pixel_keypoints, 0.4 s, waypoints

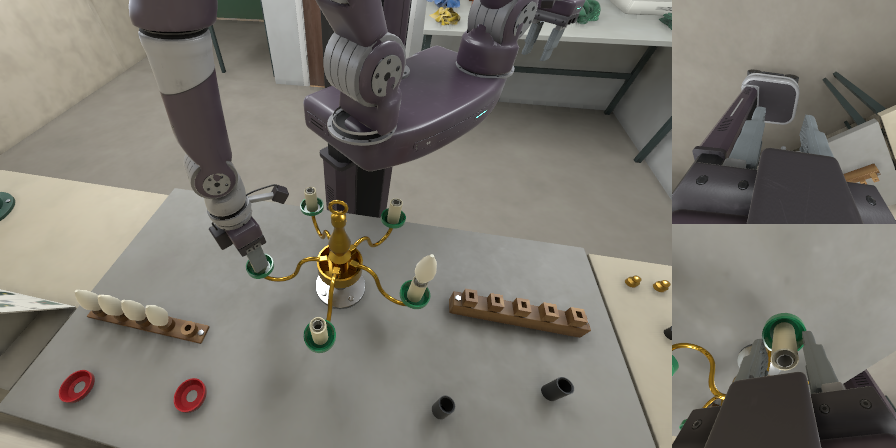R -165 65 623, 8 64 77, -61 -58 54, 42. L 531 -456 817, 2 65 76, 57 62 -54, 42. Base. Camera 670, -3 -65 -76

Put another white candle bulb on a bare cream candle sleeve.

R367476429399558435386522446 L722161501 B500500500
